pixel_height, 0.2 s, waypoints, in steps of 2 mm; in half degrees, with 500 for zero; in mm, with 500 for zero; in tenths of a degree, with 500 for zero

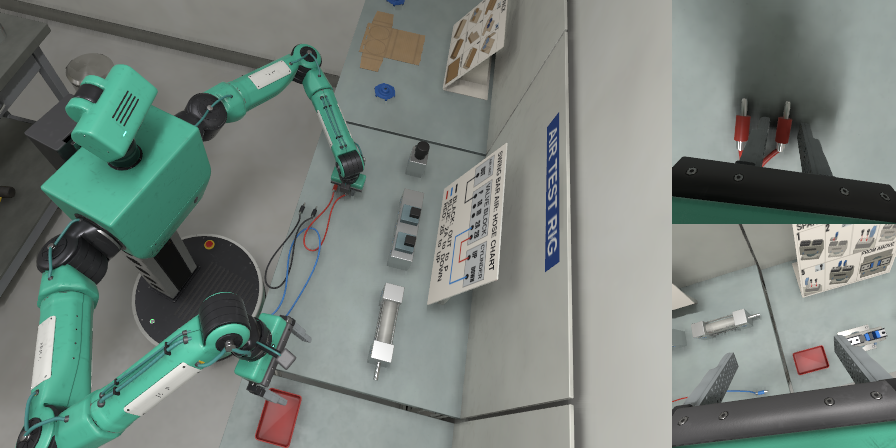R -20 854 136, 50 85 -18, -34 0 -94, 110. L 136 1314 821, 5 99 15, 95 0 -31, 33. Base. Camera 2177, 7 89 46, 100 -7 0

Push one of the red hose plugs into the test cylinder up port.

R292367661 L346190431500500500497 B500500500
